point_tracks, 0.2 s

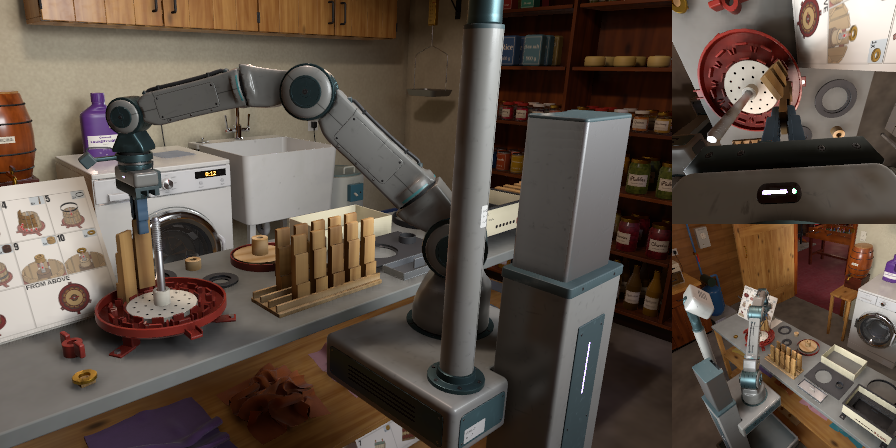R -396 6 1100, -1 96 29, -64 -23 73, 9. Base. Camera 1265, 1 -96 -28
0: (134.4, 167.5, 1.066)
1: (142.7, 227.5, 1.089)
2: (137.3, 224.2, 1.111)
base: (0.000, 0.000, 0.000)

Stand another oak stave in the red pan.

0: (134.5, 170.0, 1.067)
1: (142.0, 229.3, 1.094)
2: (138.2, 227.0, 1.109)
